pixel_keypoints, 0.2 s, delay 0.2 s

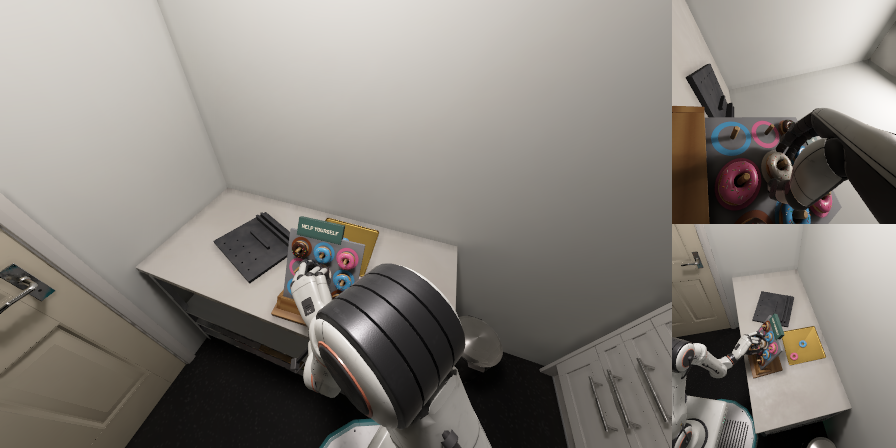R -56 173 791, 23 -23 95, -58 -82 -5, 47, tips 21 31 176, 34 100 178, 9 98 178, -14 58 89, -30 56 80. Base. Head 42 45. Camera 848, 0 -71 -70

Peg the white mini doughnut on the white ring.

R469606503487589503477568503t500503500i500499500m500498499r500500500l500500500 B500500500
